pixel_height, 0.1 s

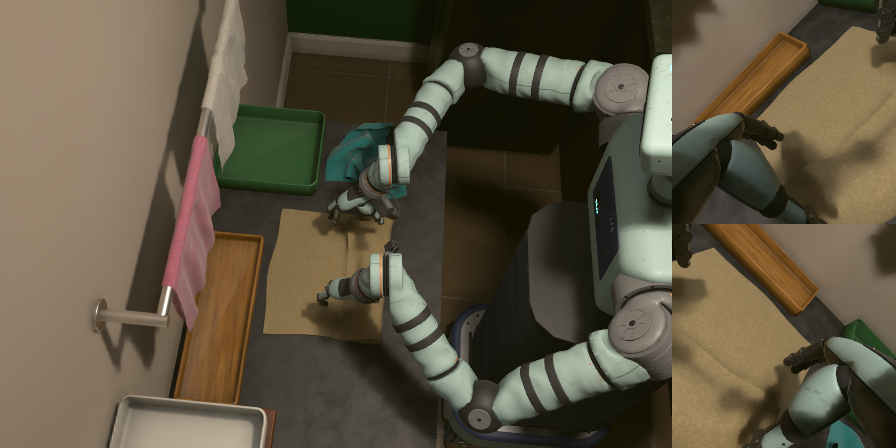R 64 1386 732, 19 98 -9, -98 20 9, 81, tips 12 -10 103, 18 88 105, 3 89 105. L 49 1386 557, 21 98 6, 97 -20 -10, 81, tips 13 11 103, 18 -89 104, 3 -90 106. Base. Camera 1471, 1 89 46, 100 -2 0

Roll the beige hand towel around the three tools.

R361221088499500510500t500500501i500501500m500500500 L355297087502500510500t501500501i500500500m500500500
